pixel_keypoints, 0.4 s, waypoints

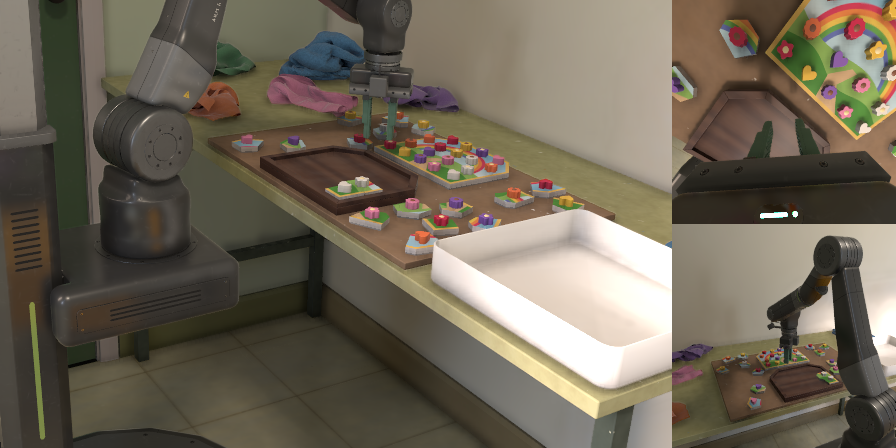R 79 -171 1861, -4 93 37, 98 11 -16, 32. Base. Camera 632, 4 -92 -38

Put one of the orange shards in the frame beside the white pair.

R556243568541329571563336563 B500500500
